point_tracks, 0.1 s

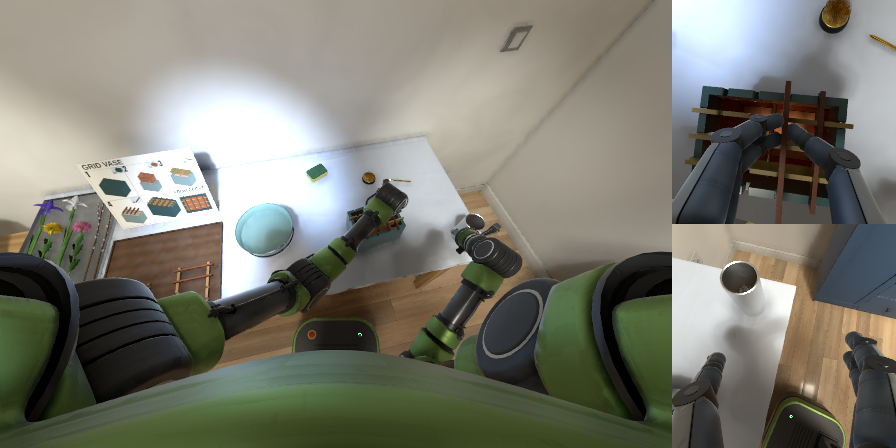R 446 80 743, 49 23 84, 50 72 -49, 126, tips 0 -75 146, 12 74 147, -12 74 147. L 178 -61 894, -22 14 97, 93 -26 25, 1, tips 0 10 146, 12 -8 146, -12 -8 146. Base. Camera 909, 0 -48 -88
0: (469.9, 241.2, 0.643)
1: (452.8, 231.0, 0.779)
2: (487.6, 265.0, 0.708)
3: (0.000, -0.075, 0.146)
4: (0.012, 0.074, 0.147)
5: (-0.012, 0.074, 0.147)
10: (393.7, 200.6, 0.778)
11: (381.9, 207.1, 0.896)
12: (377.1, 208.4, 0.891)
13: (0.000, 0.010, 0.146)
14: (0.012, -0.008, 0.146)
15: (-0.012, -0.008, 0.146)
base: (0.000, 0.000, 0.000)

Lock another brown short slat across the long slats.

10: (393.1, 202.3, 0.783)
11: (381.2, 207.9, 0.901)
12: (376.8, 209.1, 0.897)
13: (0.000, 0.005, 0.144)
14: (0.012, -0.004, 0.144)
15: (-0.012, -0.004, 0.144)
